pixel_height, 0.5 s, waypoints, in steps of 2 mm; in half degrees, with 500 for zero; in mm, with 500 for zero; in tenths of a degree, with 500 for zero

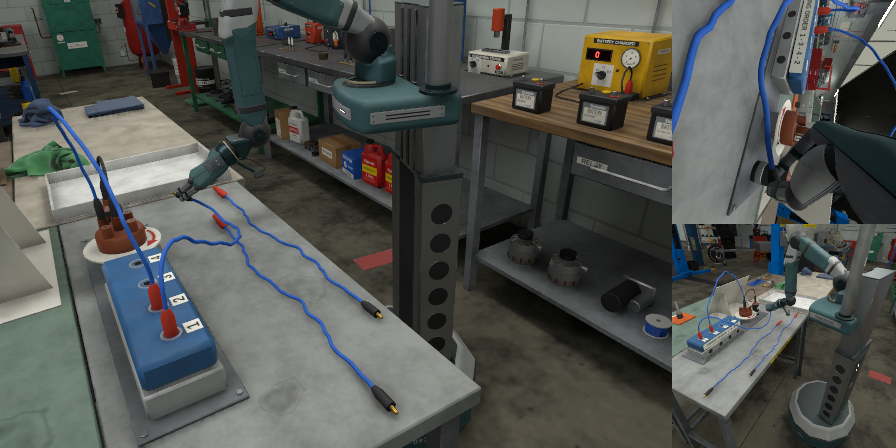R -403 482 1149, -74 62 24, -35 -5 -94, 4, tips 14 29 124, 18 50 125, 6 45 63. Base. Camera 1414, -2 45 89, 100 5 0

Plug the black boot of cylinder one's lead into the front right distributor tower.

R186182483468522480496t505521493i503481491m500500500 B500500500
